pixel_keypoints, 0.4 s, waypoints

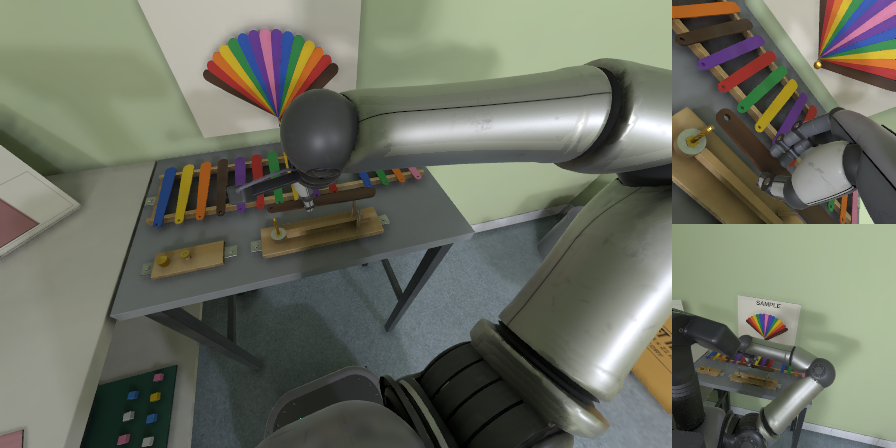R -48 -39 401, 0 62 79, -24 -76 60, 15, tips 13 26 104, 20 53 105, 5 54 105, -8 35 47. Base. Camera 390, 0 -61 -79

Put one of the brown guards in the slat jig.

R463387541473483543470470521t501512497i499494498m500494498r500499501 B500500500
